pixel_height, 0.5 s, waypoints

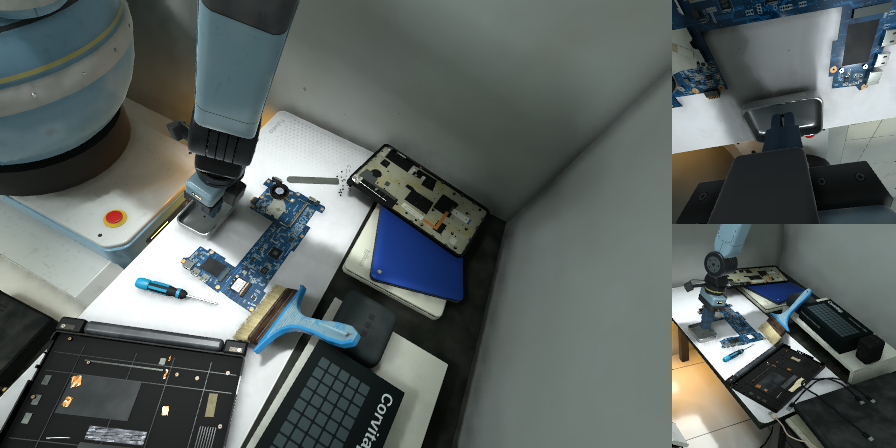R -138 556 380, -22 97 10, -44 0 -90, 3. Camera 595, 14 82 55, 99 -17 0

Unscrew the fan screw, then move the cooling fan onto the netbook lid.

R211209029500500500501
